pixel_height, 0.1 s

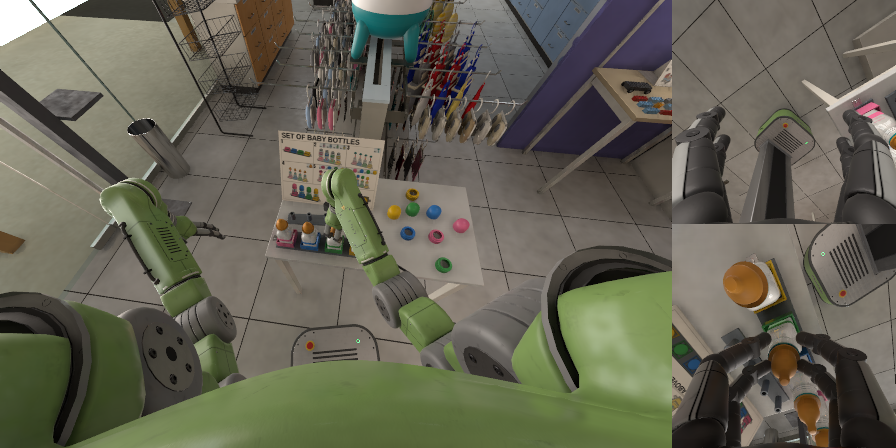R 10 699 374, 0 100 0, -50 0 -87, 27, tips 19 -21 147, 18 21 147, -18 22 147, -18 -22 146. L -425 633 277, 0 100 0, 69 0 72, 126, tips 18 74 147, 18 -74 147, -18 -74 147, -18 74 147. Base. Camera 849, 0 87 50, 100 0 0

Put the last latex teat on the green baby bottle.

R338231146500500500501t500500500i500500500m500492498r500508498 L196248216500500500500 B500500500
